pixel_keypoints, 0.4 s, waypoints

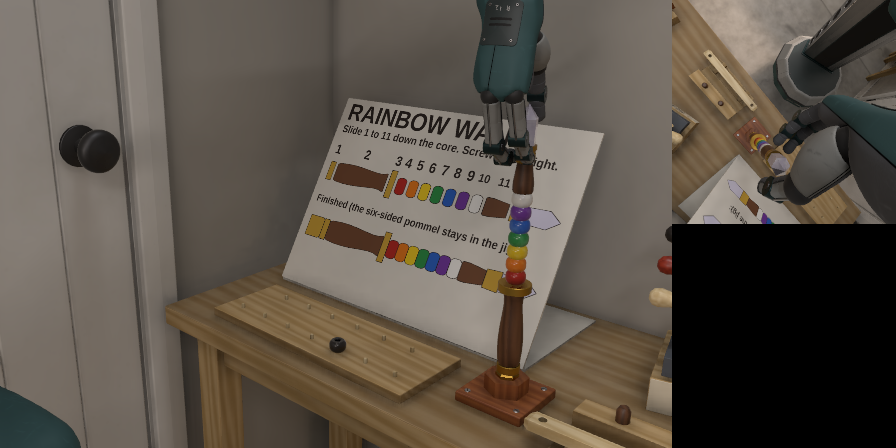R 186 -90 716, 34 61 72, -45 77 -44, 41, tips 15 19 124, 24 74 126, 7 75 126. Camera 434, 0 -95 -31

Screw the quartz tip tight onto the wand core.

R726217480687326505698396494t500500500i500500500m500500500
